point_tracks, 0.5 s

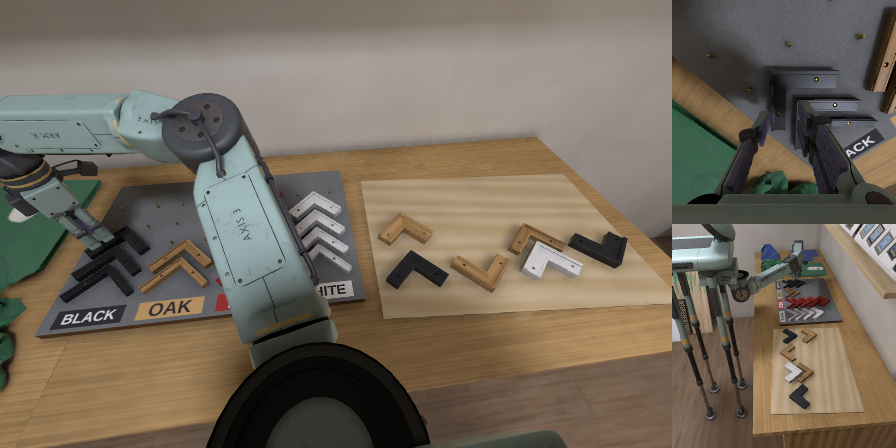R -518 18 567, -1 64 77, 79 48 -39, 35. Base. Head -8 50. Camera 526, 0 -64 -77
0: (45.4, 189.9, 0.475)
1: (86.5, 225.3, 0.578)
2: (97.6, 238.0, 0.556)
base: (0.000, 0.000, 0.000)
head: (-0.141, 0.872)

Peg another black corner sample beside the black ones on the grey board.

0: (117.4, 184.1, 0.477)
1: (146.0, 220.6, 0.580)
2: (158.8, 233.3, 0.557)
head: (-0.139, 0.871)
